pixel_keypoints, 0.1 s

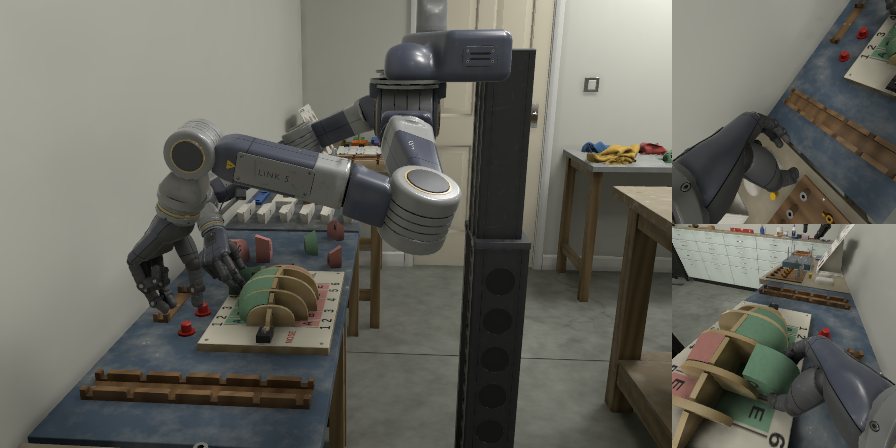R -221 133 1441, 54 83 16, -12 26 -96, 41, tips 16 17 125, 24 73 125, 6 73 125, -10 43 56, -22 42 51. L -227 111 895, 24 96 17, 88 -14 -46, 40, tips 15 -19 125, 24 -74 126, 6 -74 126, -10 -40 66, -21 -39 60. Base. Camera 553, -1 -96 -27

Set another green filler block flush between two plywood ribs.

R377520500409577498403588502t500498500i500500500m500501500r500499500l501500500 L322495500360609501331614499t500500500i500500500m500500500r500500500l500500500 B500500500
